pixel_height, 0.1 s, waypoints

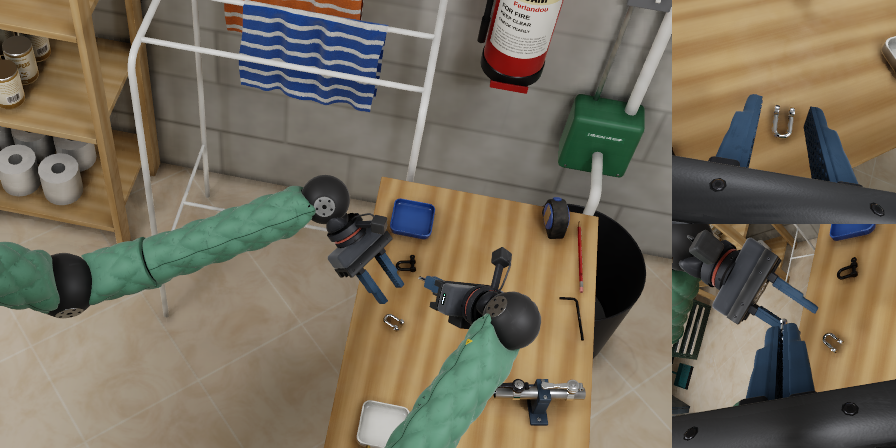R 254 1404 927, -45 58 68, 88 42 22, 2. L 192 1532 995, 60 65 -47, -67 8 -74, 36. Camera 1619, 5 80 60, 100 -6 0

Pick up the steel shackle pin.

R434283218503493486498 L388298064498497507500
